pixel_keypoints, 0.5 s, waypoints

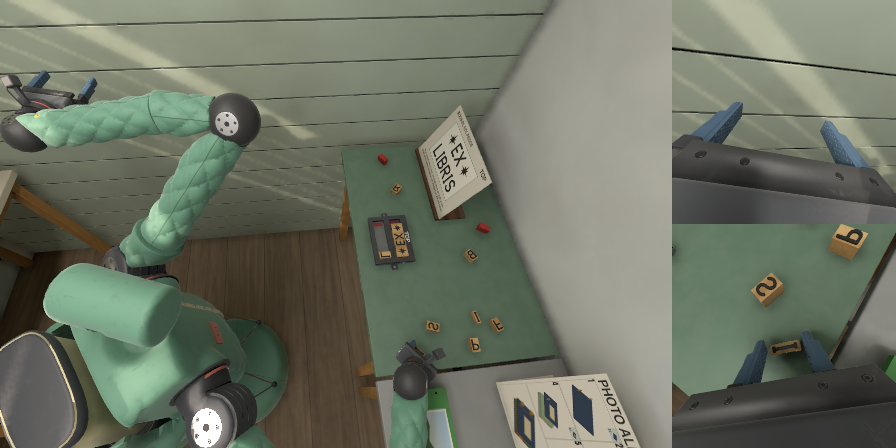R 267 402 995, 37 -1 93, 73 62 -28, 50. L -725 -391 850, 3 -85 52, 99 10 11, 110. Base. Camera 1947, 4 -46 -89

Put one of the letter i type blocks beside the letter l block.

R578710486577676485590694490 L211327500259289500208278500 B500500500
